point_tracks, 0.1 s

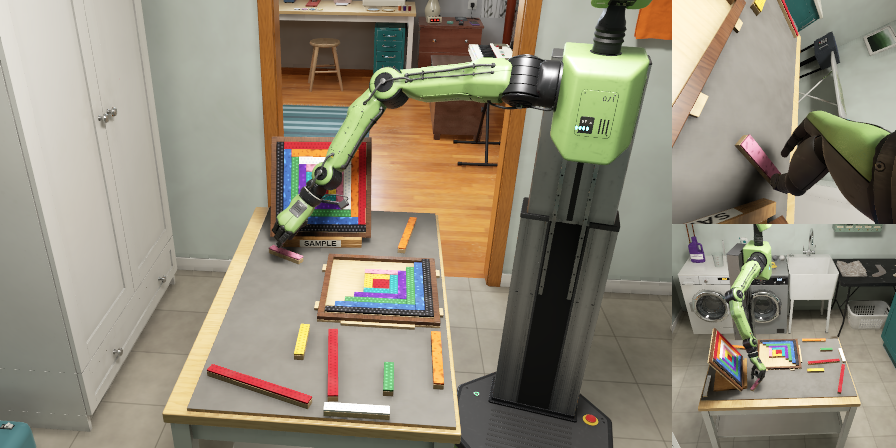R -142 46 1783, -35 59 73, -58 47 -66, 16, tips 15 25 124, 15 69 125, 7 43 74, -10 40 66. Base. Camera 946, 0 -88 -47
0: (297.6, 213.5, 1.695)
1: (288.5, 236.1, 1.795)
2: (280.3, 242.5, 1.770)
3: (0.015, 0.025, 0.124)
4: (0.015, 0.069, 0.125)
5: (0.007, 0.043, 0.074)
6: (-0.010, 0.040, 0.066)
base: (0.000, 0.000, 0.000)

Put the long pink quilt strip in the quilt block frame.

0: (297.1, 213.9, 1.694)
1: (288.3, 236.3, 1.794)
2: (280.1, 242.8, 1.770)
3: (0.016, 0.025, 0.124)
5: (0.007, 0.043, 0.075)
